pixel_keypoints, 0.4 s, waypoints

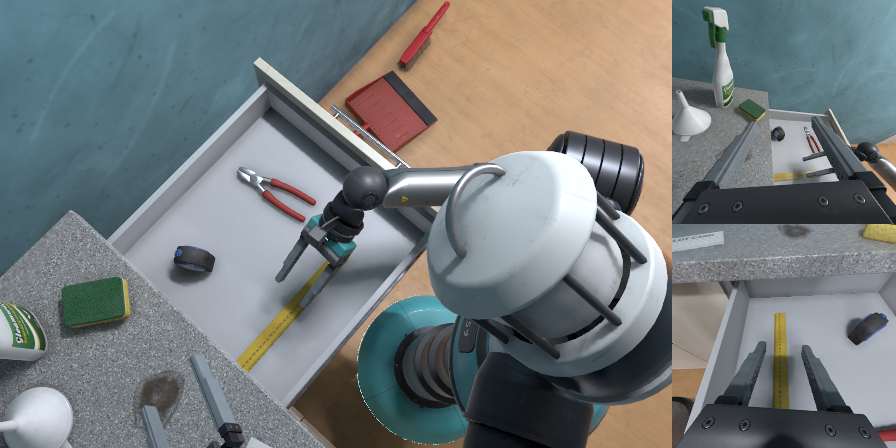R -72 111 1035, -51 73 46, -69 -67 29, 52. L -187 194 695, -46 -62 63, 68 -71 -20, 80. Camera 1127, 0 -26 -97

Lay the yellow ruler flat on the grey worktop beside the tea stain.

R487548548470636551440597543 L372873500
